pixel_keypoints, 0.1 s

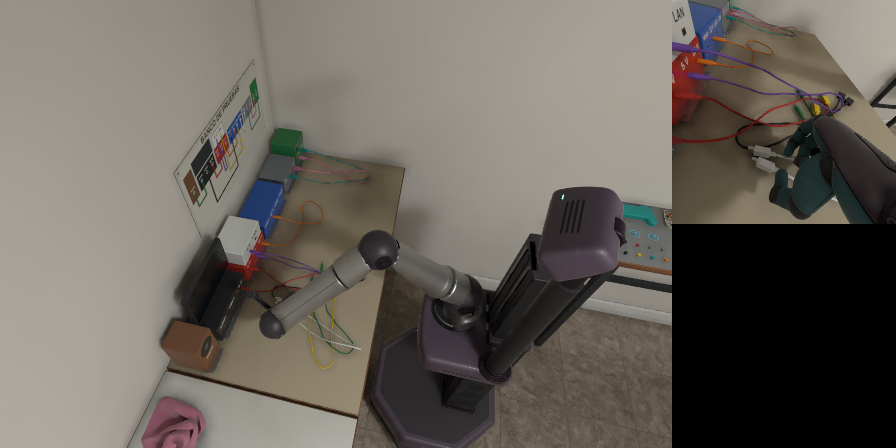R -168 270 1314, -29 40 87, 62 -62 49, 9, tips 17 30 106, 18 64 108, 6 43 74, -10 40 66, -22 39 59. Base. Camera 1220, 0 -63 -78

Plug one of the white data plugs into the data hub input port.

R455609501444629499452616502t500500500i500500500m500500500r500500499l500500500 B500500500
